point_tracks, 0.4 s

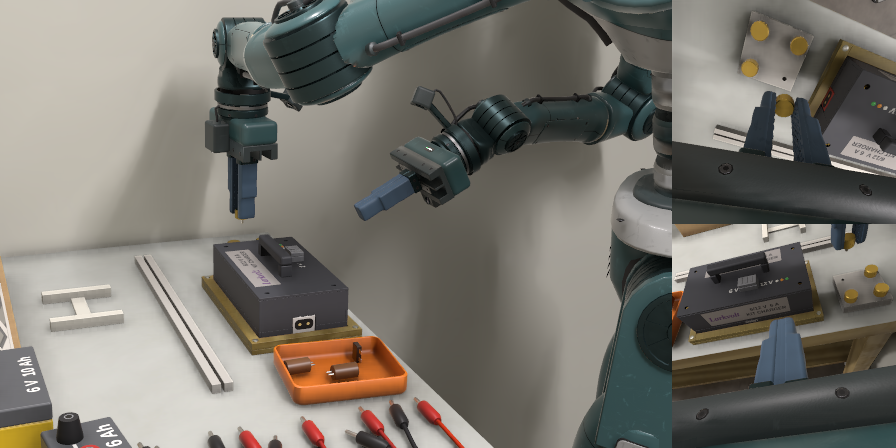R 38 -19 1232, -83 52 -19, -38 -30 87, 0. L -121 -23 1268, -3 95 31, 48 29 -83, 16. Base. Camera 451, 3 -95 -30
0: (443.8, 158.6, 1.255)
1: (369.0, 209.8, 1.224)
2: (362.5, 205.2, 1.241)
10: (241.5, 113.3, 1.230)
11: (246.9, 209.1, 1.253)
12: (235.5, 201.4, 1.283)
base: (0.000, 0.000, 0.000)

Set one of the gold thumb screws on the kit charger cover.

0: (443.8, 158.7, 1.255)
1: (369.1, 209.9, 1.224)
2: (362.5, 205.3, 1.241)
10: (243.5, 89.1, 1.193)
11: (251.4, 187.1, 1.220)
12: (236.2, 182.1, 1.240)
